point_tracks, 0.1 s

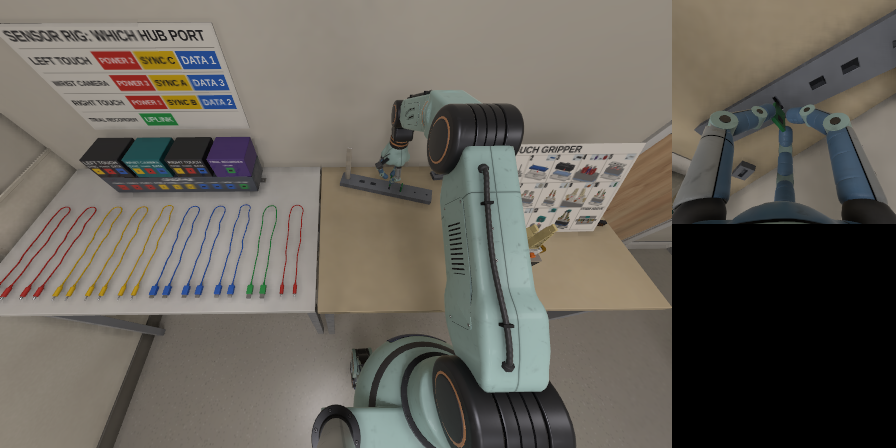R 202 -178 857, 0 54 84, -25 -82 52, 19, tips 0 -20 146, 10 6 144, -16 12 146. Base. Head 0 58. Camera 705, 0 -53 -85
0: (395.5, 150.3, 0.756)
1: (390.4, 179.6, 0.847)
2: (386.6, 172.3, 0.867)
3: (0.000, -0.020, 0.146)
4: (0.010, 0.006, 0.144)
5: (-0.016, 0.012, 0.146)
base: (0.000, 0.000, 0.000)
head: (-0.002, 1.012)

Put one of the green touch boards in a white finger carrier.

0: (395.5, 150.3, 0.756)
1: (389.7, 178.2, 0.851)
2: (387.3, 173.7, 0.864)
3: (0.000, -0.015, 0.144)
4: (0.010, 0.005, 0.143)
5: (-0.011, 0.005, 0.143)
